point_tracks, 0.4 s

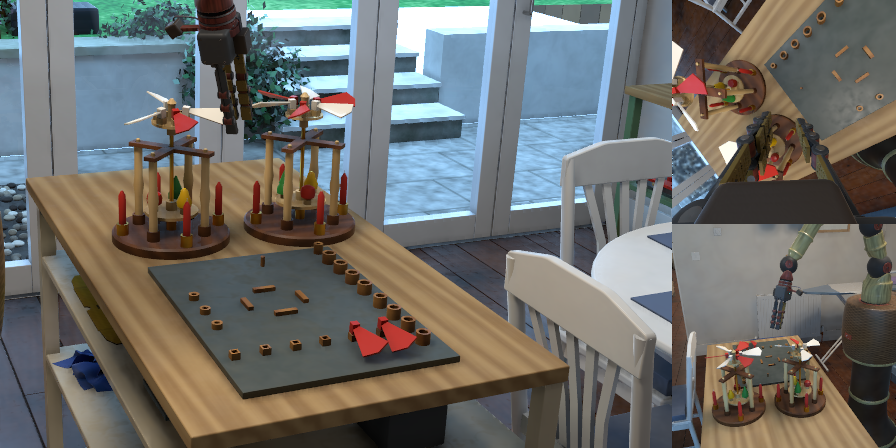R -176 -188 1888, 10 80 59, -21 60 -77, 37. Base. Camera 1561, 5 -94 -33
0: (222.9, 53.1, 1.818)
1: (238.5, 106.4, 1.910)
2: (229.2, 123.3, 1.867)
base: (0.000, 0.000, 0.000)

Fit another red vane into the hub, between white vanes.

0: (250.6, 88.3, 1.756)
1: (270.4, 143.1, 1.844)
2: (255.6, 160.5, 1.803)
